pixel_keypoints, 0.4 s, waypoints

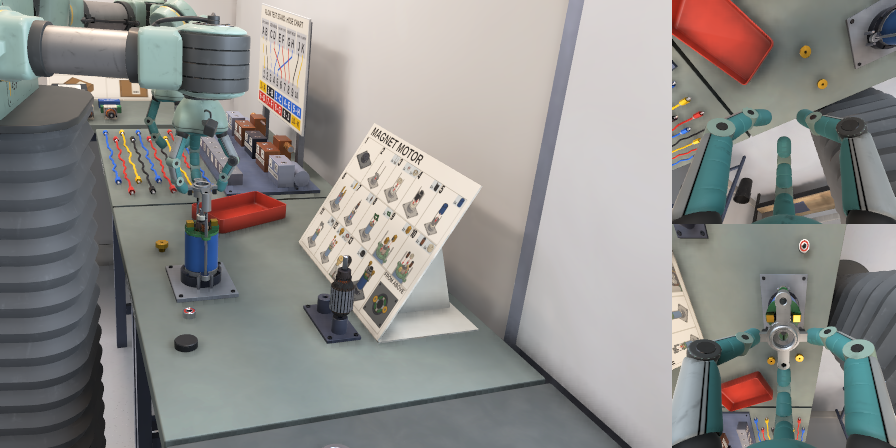R -241 -76 1228, -7 94 33, -99 -12 12, 55, tips 0 -37 147, 32 18 147, -29 16 146. L -330 -167 1421, -8 93 35, 41 35 -84, 34, tips 0 25 146, 21 -13 147, -22 -12 147. Base. Camera 1378, 8 -93 -36

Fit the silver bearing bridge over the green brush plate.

R364342502380444503348439502t500508498i491492497m505496499 L339290500342382502337374498t500500500i501500500m500500500 B500500500
